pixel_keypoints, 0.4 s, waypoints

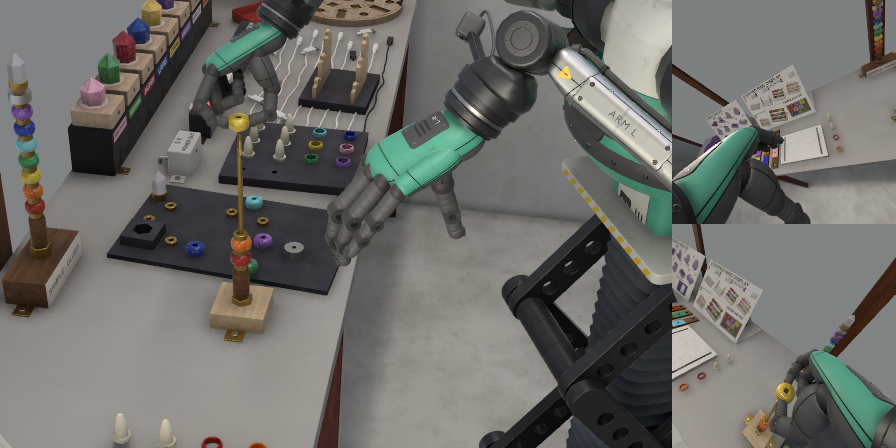R -123 -118 1372, 2 97 23, -98 6 -17, 11, tips 17 29 106, 18 64 108, 7 45 62, -10 42 56, -22 42 51. L 59 9 1043, -3 84 55, 97 -10 21, 96, tips 15 12 123, 21 -106 124, 4 -106 125, -13 -107 122, -28 -104 102. Base. Camera 1751, 4 -84 -55

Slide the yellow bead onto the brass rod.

R399311534410448532396450534t500505498i501493497m500500500r500499501l500500500 L569347500 B500500500
